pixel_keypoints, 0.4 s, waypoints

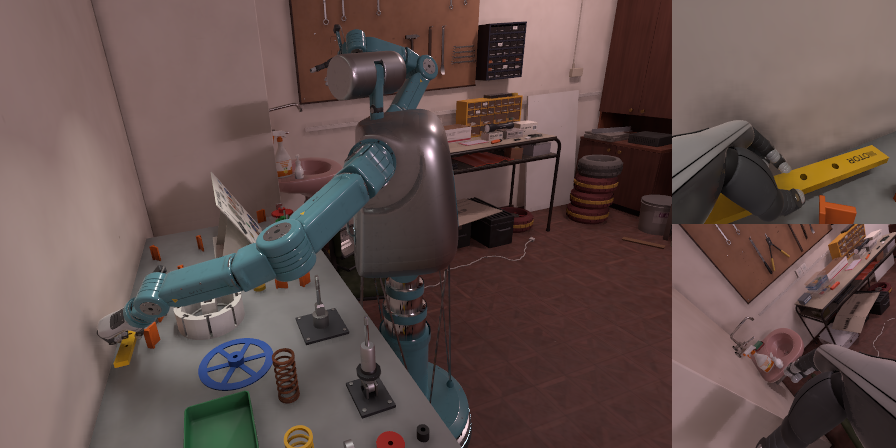R -58 -563 1537, -86 28 42, 44 0 90, 96, tips 15 -12 123, 21 106 124, 4 106 125. L -481 262 938, -11 59 80, 95 -18 26, 12, tips 15 -28 124, 15 -65 125, 7 -44 65. Base. Camera 624, -7 -92 -38

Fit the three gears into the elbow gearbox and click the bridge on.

R511256500 L276630497297660496288663500t503478493i504522493m500499498
